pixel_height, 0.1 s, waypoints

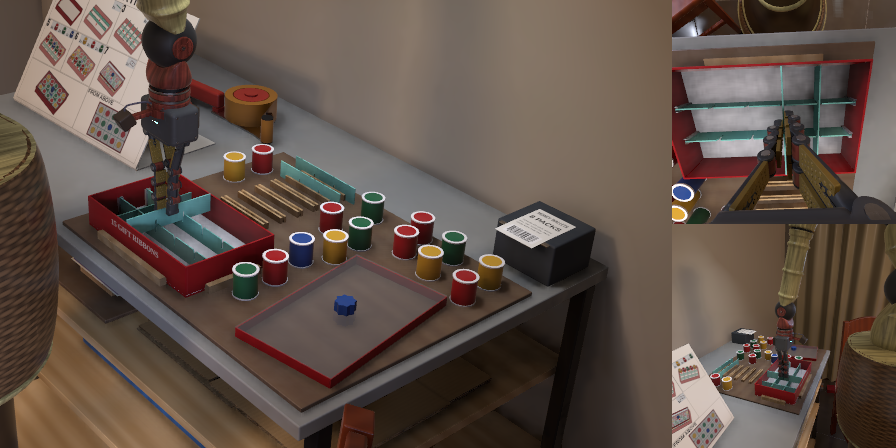R -215 842 1554, -1 100 0, -67 0 74, 1. Base. Camera 913, 3 49 87, 100 -7 0

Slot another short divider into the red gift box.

R169212052501500500510 B501500500
